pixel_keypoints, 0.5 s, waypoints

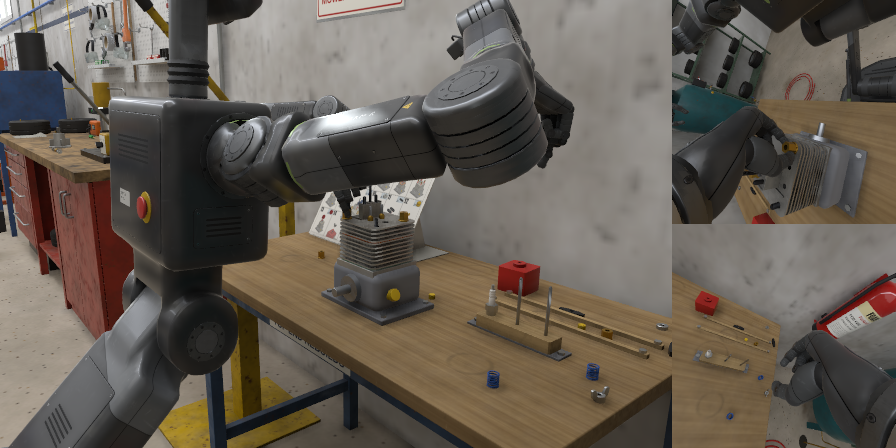R 302 -99 873, 1 97 25, 93 -10 36, 15, tips 15 26 124, 15 68 125, 6 43 74, -10 41 66, -21 40 59. L 24 -30 1204, 26 94 23, 6 -25 97, 3, tips 15 -35 124, 15 -62 125, 7 -44 66, -10 -41 58, -22 -41 53. Base. Camera 1233, -1 -97 -24

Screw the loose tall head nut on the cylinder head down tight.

R699284501684404500702403500t500500500i500500500m500500500r500500500l500500500 L502395520513477494507478505t500486495i502514495m500499497r500498498l500499498 B500499500
